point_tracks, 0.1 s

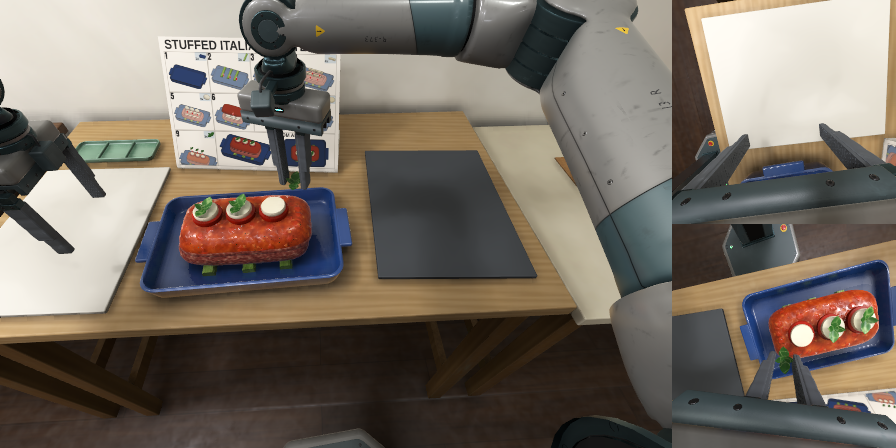R -76 -84 586, 0 64 77, -96 -23 19, 30. L -478 -12 596, 0 65 76, -7 -76 65, 128. Base. Head -9 49. Camera 545, 0 -65 -76
0: (286.0, 119.3, 0.494)
1: (306.5, 180.2, 0.581)
2: (281.0, 174.7, 0.591)
10: (33.6, 166.1, 0.505)
11: (96.2, 189.3, 0.644)
12: (60.5, 248.5, 0.549)
base: (0.000, 0.000, 0.000)
head: (-0.151, 0.863)

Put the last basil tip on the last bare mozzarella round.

0: (258.8, 138.3, 0.484)
1: (283.7, 197.3, 0.571)
2: (258.4, 192.4, 0.579)
10: (33.6, 166.1, 0.505)
11: (96.2, 189.2, 0.644)
12: (60.5, 248.4, 0.549)
